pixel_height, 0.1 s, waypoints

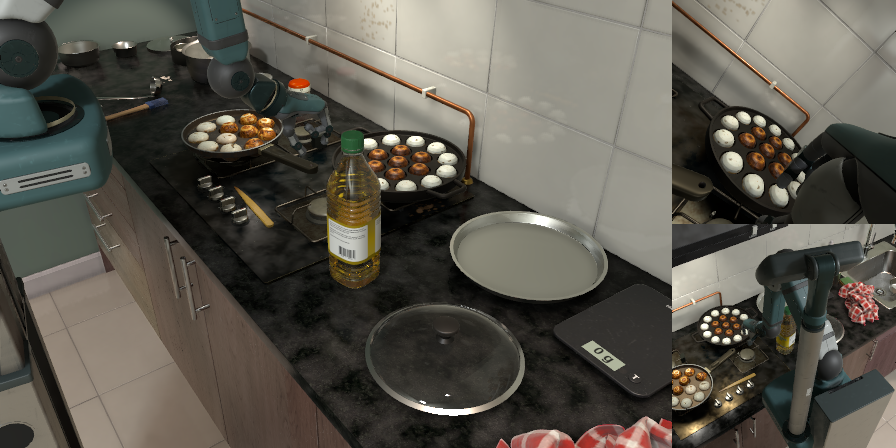R -59 542 1112, 16 97 16, 86 -21 46, 19, tips 15 23 124, 16 71 125, 6 44 74. Base. Camera 708, -2 55 84, 100 3 0

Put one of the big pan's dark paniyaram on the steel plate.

R333140166502507505501t500500500i500500500m500500500 B500500500
